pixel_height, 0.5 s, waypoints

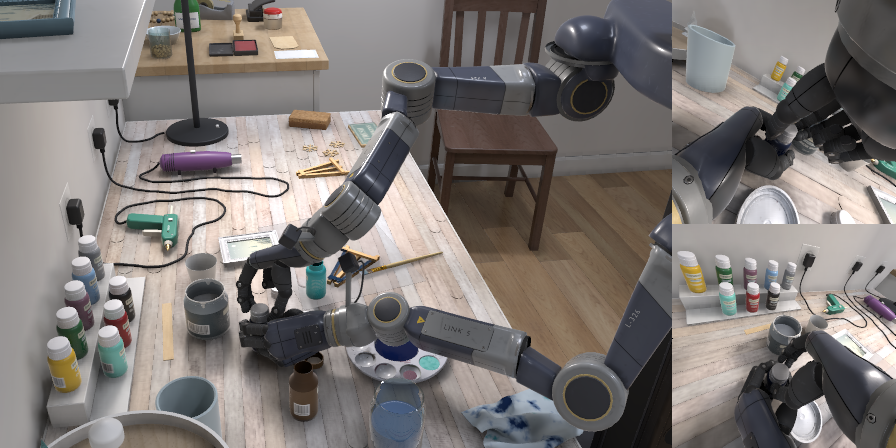R -110 694 852, -20 94 -27, -80 0 60, 32, tips 15 22 124, 22 71 125, 7 68 124, -10 43 56, -22 42 51. L -122 734 865, -66 41 63, 72 8 69, 11, tips 17 -36 122, 22 -63 123, 6 -61 123, -10 -45 58, -21 -41 52. Camera 768, 1 53 85, 100 -2 0

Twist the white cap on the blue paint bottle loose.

R260309074500500500509t500495500i501503500m499507501r500497508l500498507 L254323034500500500529t498517503i501489503m500486502r500504507l500501507
